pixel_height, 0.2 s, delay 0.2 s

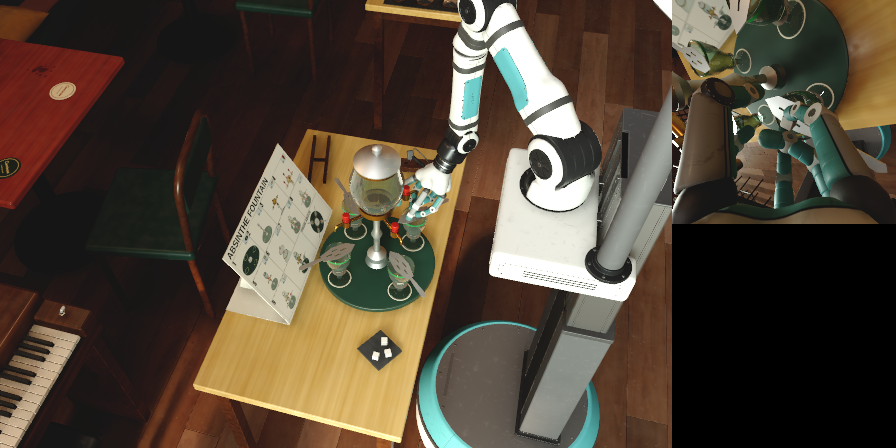R 151 1440 1197, -47 85 -25, 88 43 -21, 38, tips 0 -49 147, 14 -6 147, -10 -15 113, -8 12 147, -47 -15 147. Base. Camera 1609, -4 78 62, 100 5 0

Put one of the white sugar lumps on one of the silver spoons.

R414210161500502500485i494504497m500500500r505496497l500500500
